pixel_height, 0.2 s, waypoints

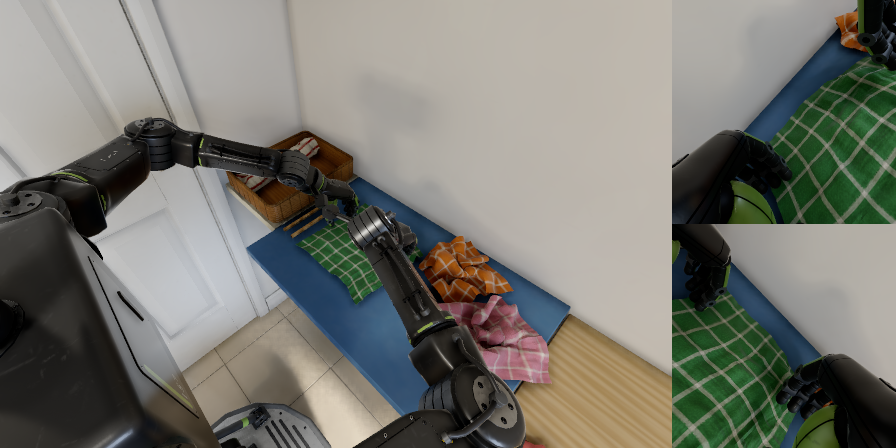R 89 607 478, 0 100 0, 57 0 82, 43, tips 15 18 124, 21 75 125, 4 75 125, -13 76 122, -27 77 110. L -14 630 629, 0 100 0, -89 0 -46, 42, tips 15 -18 125, 21 -75 126, 4 -76 126, -13 -76 122, -28 -78 109. Base. Camera 669, -3 72 69, 100 4 0

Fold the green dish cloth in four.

R386258044499501500499t500500500i500500500m500500500r500500500l500500500 L339220032500501500499t500500500i500500500m500500500r500500500l500500500 B500500500
